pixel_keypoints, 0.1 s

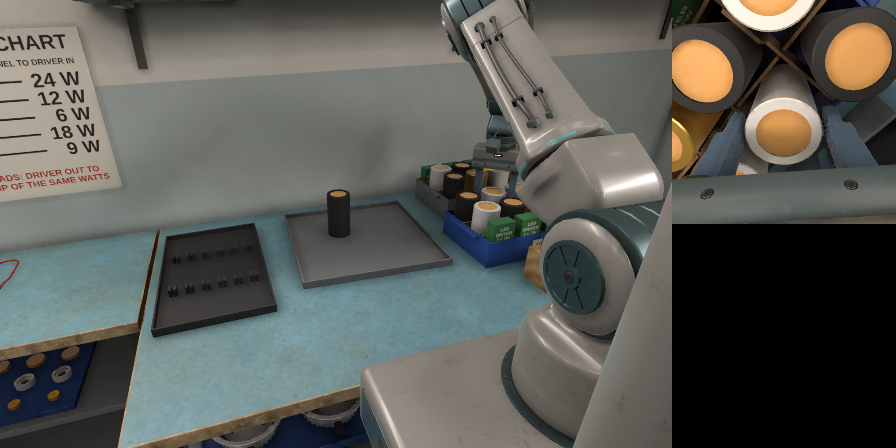R 378 -68 962, 3 89 45, -89 -18 42, 62. Base. Camera 486, -3 -89 -45

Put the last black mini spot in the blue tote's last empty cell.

R663366486 B500500500
